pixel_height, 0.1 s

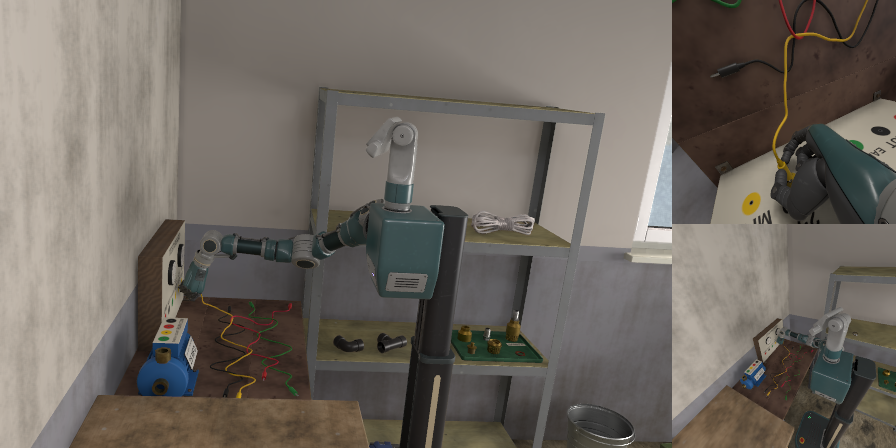R -464 773 1958, -63 57 52, 17 76 -62, 2, tips 20 34 107, 20 56 108, 6 45 62, -10 43 56, -22 42 51. Base. Camera 851, 2 24 97, 100 -8 0

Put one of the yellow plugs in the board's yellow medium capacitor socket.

R184289080500500500498t500513493i501488493m500500500r500499500l500500500 B500500500
